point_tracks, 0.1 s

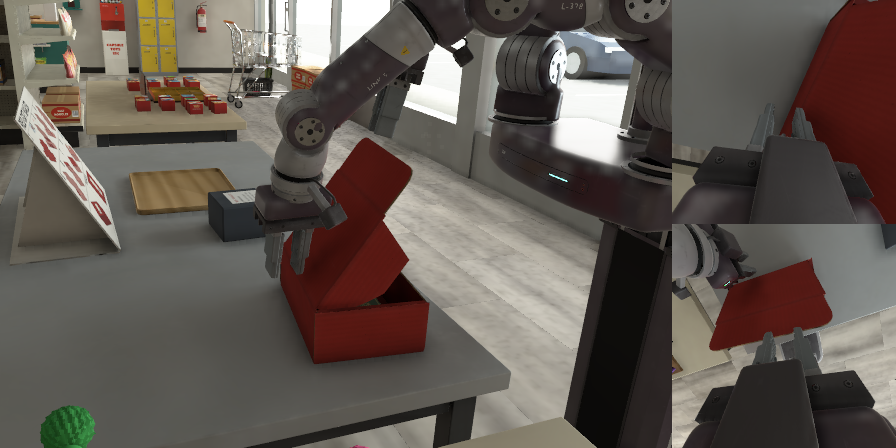R 70 -148 916, -27 93 24, -18 -30 94, 28. L -74 58 871, -15 84 51, 89 -11 44, 28. Base. Camera 472, 4 -94 -34
0: (404.2, 46.6, 0.887)
1: (385.0, 128.0, 0.894)
2: (377.1, 123.5, 0.939)
10: (293.6, 191.0, 0.809)
11: (299.2, 261.1, 0.881)
12: (268.2, 265.6, 0.860)
base: (0.000, 0.000, 0.000)

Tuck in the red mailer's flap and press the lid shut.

0: (409.4, 47.8, 0.866)
1: (389.7, 131.4, 0.876)
2: (379.1, 125.2, 0.920)
10: (287.1, 187.1, 0.835)
11: (294.7, 258.7, 0.901)
12: (262.9, 259.9, 0.886)
